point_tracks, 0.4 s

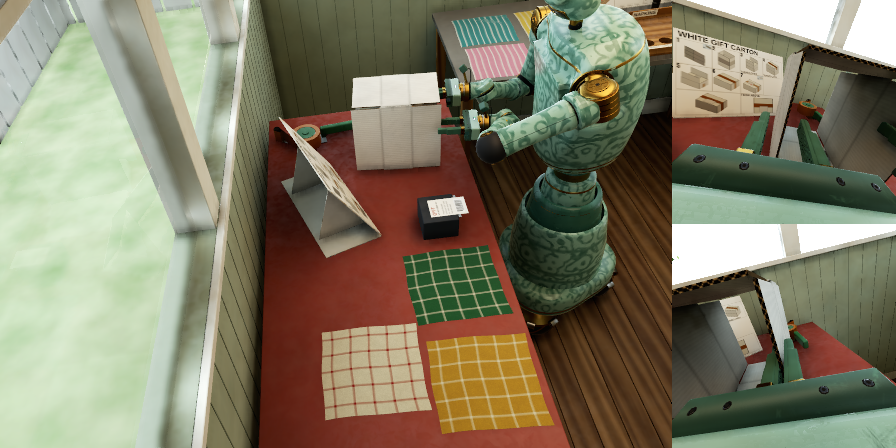R 316 -462 2107, -99 3 11, 6 -71 71, 3. L 349 -324 1969, -99 3 13, 7 -70 71, 40. Base. Camera 1353, -11 -71 -70
0: (458.2, 91.2, 2.093)
1: (424.0, 94.8, 2.098)
2: (423.7, 91.2, 2.115)
10: (477.1, 123.6, 1.954)
11: (439.6, 120.2, 1.991)
12: (440.7, 130.8, 1.948)
base: (0.000, 0.000, 0.000)

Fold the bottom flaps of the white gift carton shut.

0: (457.8, 91.8, 2.095)
1: (423.6, 95.5, 2.102)
2: (423.3, 92.3, 2.116)
10: (467.4, 123.6, 1.960)
11: (430.3, 121.8, 1.991)
12: (430.9, 129.5, 1.959)
